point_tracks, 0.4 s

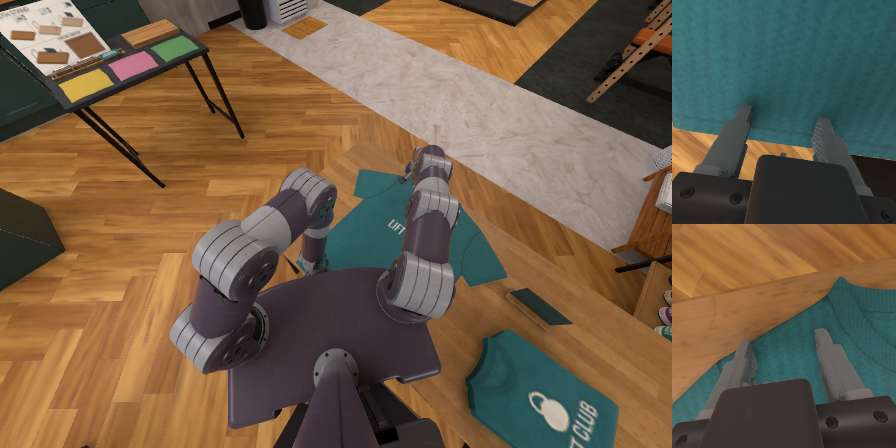R 368 -200 1046, 20 25 95, 71 63 -32, 59. L -68 196 849, 0 46 89, 71 63 -32, 60. Base. Camera 862, 0 -45 -89
0: (417.6, 167.7, 0.932)
1: (406.9, 175.5, 1.058)
2: (420.9, 185.1, 1.033)
10: (314.5, 265.5, 0.743)
11: (324.4, 282.2, 0.836)
12: (309.9, 267.4, 0.862)
base: (0.000, 0.000, 0.000)

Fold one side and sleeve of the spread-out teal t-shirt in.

0: (417.5, 168.4, 0.935)
1: (406.8, 176.1, 1.062)
2: (420.7, 185.7, 1.036)
10: (314.5, 265.7, 0.745)
11: (324.3, 282.4, 0.839)
12: (309.9, 267.6, 0.865)
